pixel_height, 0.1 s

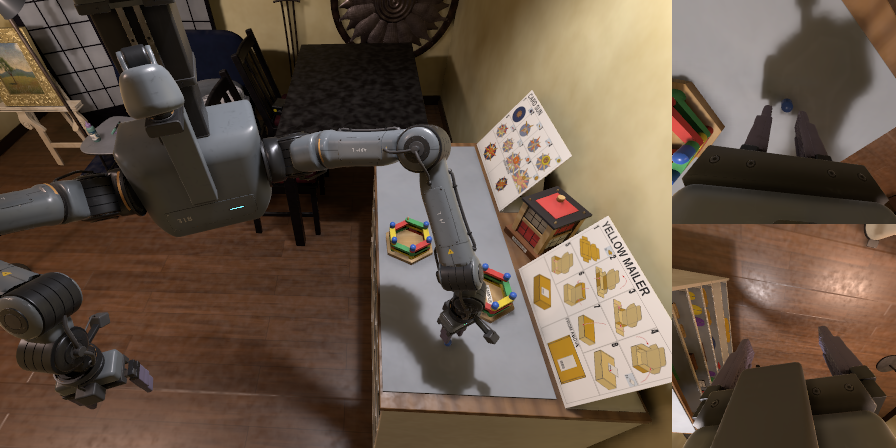R -456 732 225, 0 100 0, -96 0 -28, 94. L 278 952 432, 0 100 0, -89 0 -45, 34. Base. Camera 1011, -3 75 66, 100 4 0

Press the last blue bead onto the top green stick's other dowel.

R120389278500500500500 L450332058500500500500 B510496499
